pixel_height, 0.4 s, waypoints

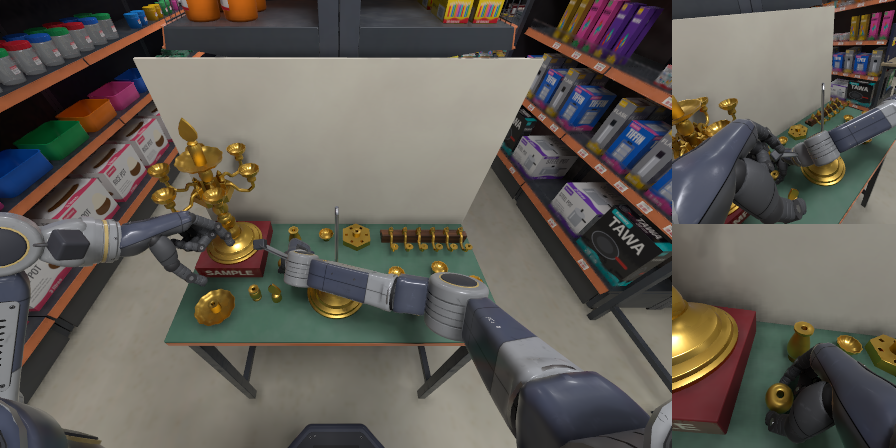R -150 657 458, -45 88 12, 26 0 97, 22, tips 16 20 125, 15 70 126, 6 43 74, -10 40 66, -21 39 60. L -210 381 272, 53 85 -6, -40 18 -90, 42, tips 15 -8 125, 15 -86 126, 6 -43 74, -10 -40 66, -22 -39 59. Base. Head 0 47. Camera 672, 0 73 68, 100 0 0

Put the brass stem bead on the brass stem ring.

R284260021500500500483t501516496i501485495m500500497r500500497l501501496 L213258291500500500500t500500500i500499500m500500500r500500500l500500500
